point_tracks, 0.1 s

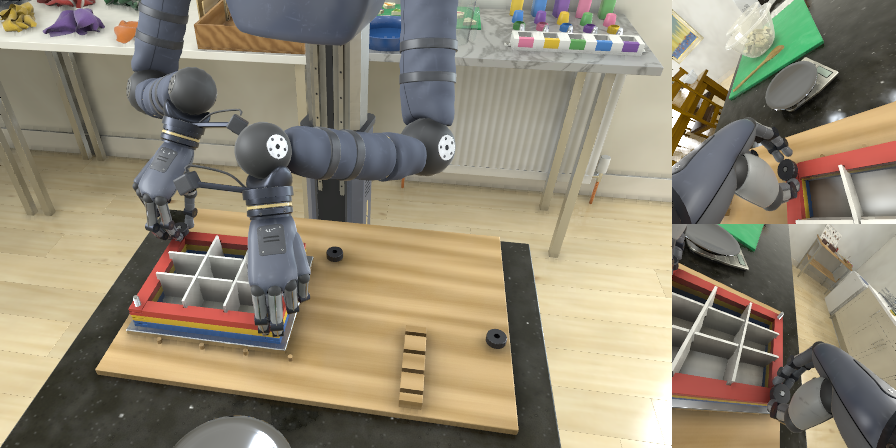R -258 6 896, 3 79 61, -51 54 -67, 19, tips 18 27 124, 24 60 126, 7 63 126, -10 42 56, -22 42 51. L -90 123 746, 1 78 63, -16 -62 77, 30, tips 15 -24 124, 23 -69 125, 6 -69 125, -10 -41 65, -21 -39 60. Base. Camera 635, -2 -78 -62
0: (161.7, 164.4, 0.823)
1: (186.4, 220.5, 0.909)
2: (169.9, 233.3, 0.883)
3: (0.018, 0.027, 0.124)
4: (0.024, 0.060, 0.126)
5: (0.007, 0.063, 0.126)
6: (-0.010, 0.042, 0.056)
7: (-0.022, 0.042, 0.051)
10: (260.5, 246.6, 0.671)
11: (268.2, 299.5, 0.765)
12: (270.5, 326.4, 0.727)
13: (0.015, -0.024, 0.124)
14: (0.023, -0.069, 0.125)
15: (0.006, -0.069, 0.125)
16: (-0.010, -0.041, 0.065)
17: (-0.021, -0.039, 0.060)
base: (0.000, 0.000, 0.000)

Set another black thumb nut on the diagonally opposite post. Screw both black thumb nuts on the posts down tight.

0: (158.3, 163.1, 0.824)
1: (179.4, 221.5, 0.906)
2: (169.4, 229.1, 0.891)
3: (0.014, 0.043, 0.119)
4: (0.022, 0.050, 0.122)
5: (0.006, 0.051, 0.121)
6: (-0.010, 0.043, 0.056)
10: (259.0, 245.0, 0.672)
11: (267.1, 298.3, 0.766)
12: (269.3, 324.8, 0.728)
13: (0.015, -0.025, 0.124)
15: (0.006, -0.068, 0.125)
16: (-0.010, -0.040, 0.066)
17: (-0.021, -0.039, 0.059)
